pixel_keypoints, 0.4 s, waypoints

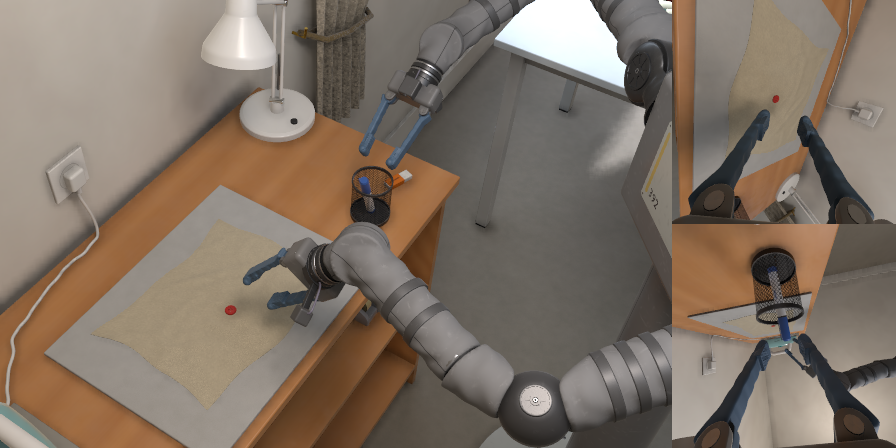R 83 -134 1642, -50 86 -7, 82 44 -37, 45. L -121 109 1457, -63 26 73, -64 -70 -31, 45. Camera 1285, 2 -67 -74

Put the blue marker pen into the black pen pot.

R590262494541330495576354492 L471571500
